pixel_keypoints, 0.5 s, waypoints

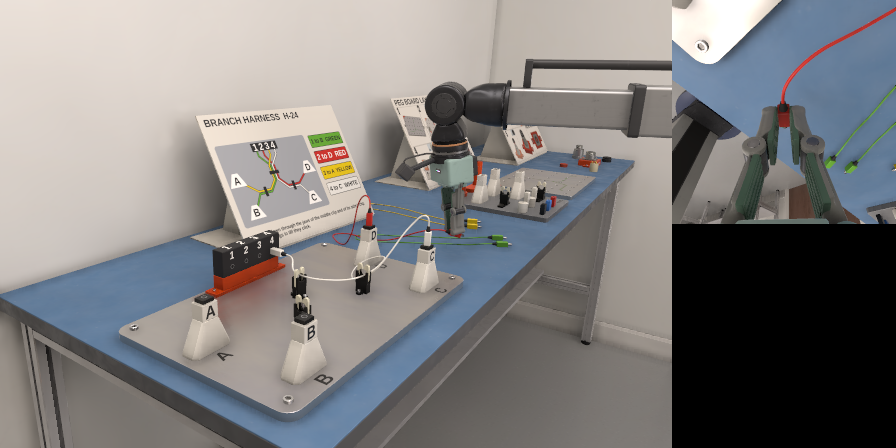R 224 2 1032, 12 94 30, -32 -25 91, 10. Base. Camera 383, 2 -96 -29

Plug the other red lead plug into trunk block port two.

R629386482606476505597468484 B499500500
